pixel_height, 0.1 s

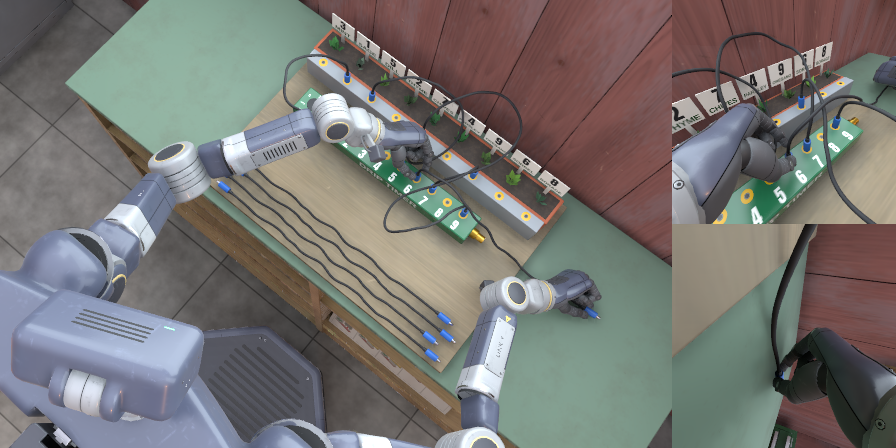R 510 1351 211, 67 58 -47, 58 0 82, 0, tips 15 36 124, 16 59 125, 6 43 69, -10 40 61, -21 40 55. L 172 1273 477, 33 85 -42, -86 8 -51, 6, tips 15 -32 124, 16 -61 125, 6 -44 74, -10 -40 66, -22 -39 59. Base. Camera 1363, 1 96 28, 100 -1 0

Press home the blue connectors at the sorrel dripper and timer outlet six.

R585308011500500501500t502514495i503486495m500500497r500500497l500500498 L417169090500500500499t500501500i500500500m500501500r500500500l500501500 B500500500
